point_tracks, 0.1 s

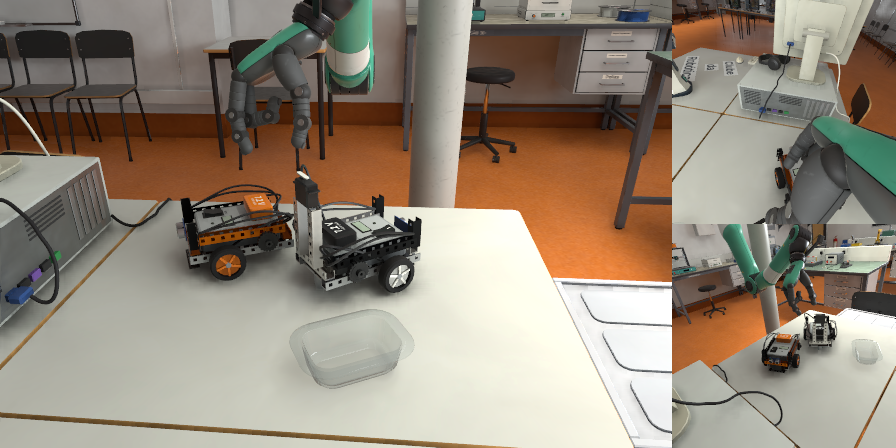R -95 -125 789, 8 100 5, -95 6 29, 40, tips 22 16 153, 22 99 155, 8 54 92. Camera 479, -2 -90 -45
0: (263.2, 55.2, 0.782)
1: (289.3, 135.6, 0.780)
2: (251.7, 139.9, 0.797)
3: (0.022, 0.016, 0.153)
4: (0.022, 0.099, 0.155)
5: (0.008, 0.054, 0.092)

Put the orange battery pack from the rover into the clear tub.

0: (258.3, 60.1, 0.809)
1: (287.5, 137.9, 0.815)
2: (245.7, 142.2, 0.825)
3: (0.022, 0.012, 0.153)
4: (0.022, 0.104, 0.155)
5: (0.008, 0.055, 0.092)
